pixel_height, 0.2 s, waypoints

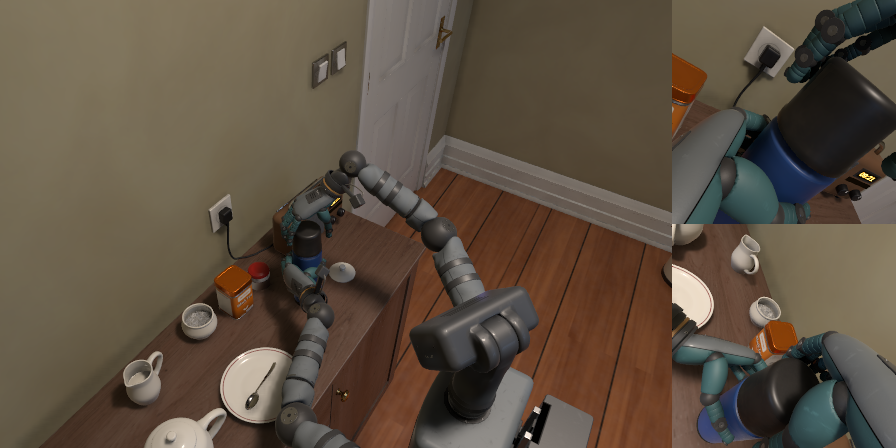R -30 906 931, -1 100 0, -96 -1 -28, 86, tips 15 -4 125, 21 98 126, 4 97 125, -13 97 122, -27 94 107. L -29 997 943, 33 27 91, 94 1 -34, 60, tips 15 -11 124, 21 -84 125, 4 -86 125, -12 -88 122, -28 -89 109. Camera 1145, 3 68 73, 100 -4 0

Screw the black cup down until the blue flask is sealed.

R308236240500503500492t500504500i500496500m500495500r500496500l499494502 L308258148500500501485t502447481i499530494m500516497r501507500l500501501
